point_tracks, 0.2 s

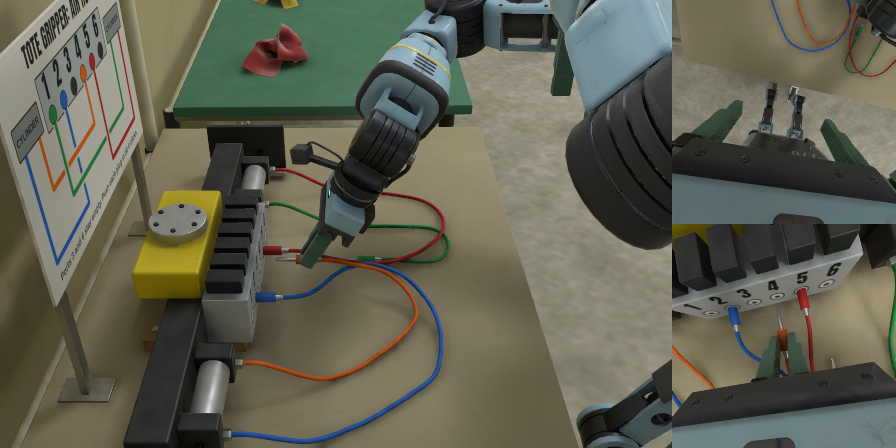R -38 44 1062, -48 72 51, 2 -57 82, 12. L 244 -117 750, 1 82 57, 2 -57 82, 110. Camera 713, -2 -82 -57
0: (349.0, 192.3, 1.001)
1: (307.8, 260.4, 1.049)
2: (308.9, 247.0, 1.075)
10: (597.1, -10.3, 0.682)
11: (559.9, 81.4, 0.803)
12: (592.1, 138.1, 0.697)

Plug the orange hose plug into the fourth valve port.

0: (342.7, 199.3, 1.009)
1: (302.1, 263.7, 1.062)
2: (302.9, 255.3, 1.079)
10: (597.2, -10.0, 0.681)
11: (560.1, 81.6, 0.803)
12: (592.3, 138.4, 0.696)
